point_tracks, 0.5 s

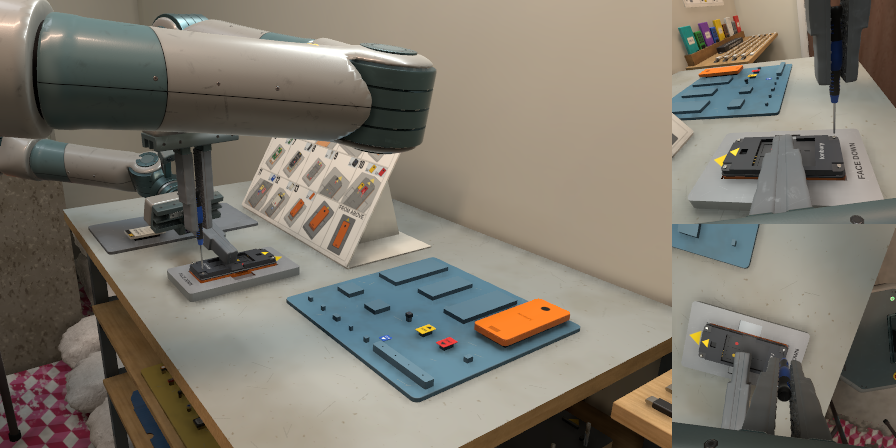R -207 -4 885, 0 94 33, -75 22 -62, 12. L -176 48 962, 65 54 -53, -73 23 -65, 0. Base. Camera 402, 0 -94 -33
0: (191.0, 141.1, 0.845)
1: (206.8, 217.8, 0.895)
2: (187.6, 222.4, 0.876)
10: (189.3, 213.4, 1.026)
11: (222.0, 254.3, 0.955)
12: (232.3, 251.1, 0.968)
base: (0.000, 0.000, 0.000)

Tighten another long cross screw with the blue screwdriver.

0: (190.5, 140.7, 0.845)
1: (195.6, 217.9, 0.893)
2: (197.9, 221.9, 0.875)
10: (189.3, 213.5, 1.026)
11: (222.0, 254.4, 0.955)
12: (232.3, 251.3, 0.968)
